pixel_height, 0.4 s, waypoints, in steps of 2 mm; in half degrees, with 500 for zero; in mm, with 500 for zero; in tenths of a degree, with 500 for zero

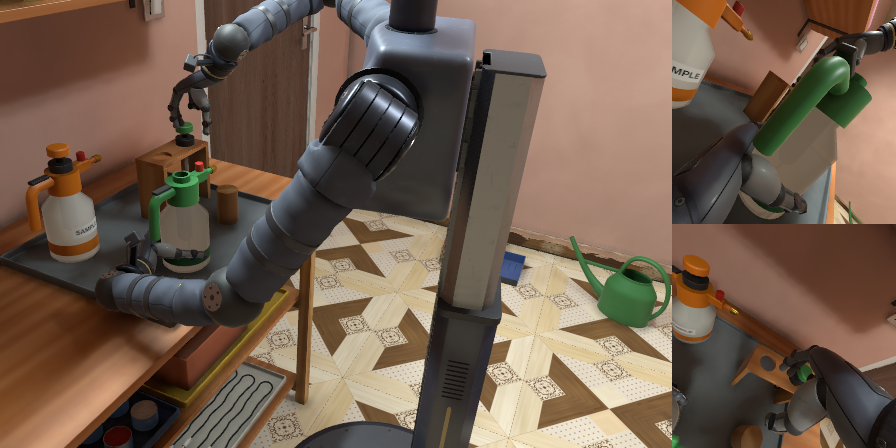R -292 487 1285, 0 100 -1, -86 0 51, 64, tips 15 8 125, 24 86 126, 7 87 125, -10 40 66, -21 39 60. L -271 681 1106, 77 21 61, 59 15 -79, 95, tips 15 3 125, 21 -112 119, 4 -102 127, -13 -103 123, -28 -105 101. Base. Camera 1558, 3 49 87, 100 -6 0

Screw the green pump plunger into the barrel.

R182111531500500500500t500500500i500500500m500500500r500500500l500500500 L189241438500500500485t499467501i501508503m501525498r501506501l500500500 B500500500
